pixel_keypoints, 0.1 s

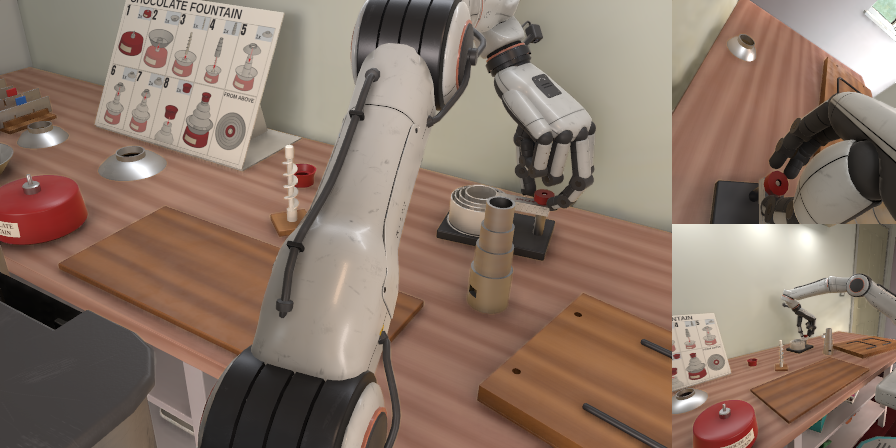R 322 -53 1008, 0 87 49, 64 38 -67, 32, tips 21 40 177, 34 94 179, 9 93 178, -14 57 94, -30 56 84. Base. Camera 553, 0 -87 -50

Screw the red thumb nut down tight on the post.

R719337500690439500723456500t500499500i500500500m500500500r500500500l500499501
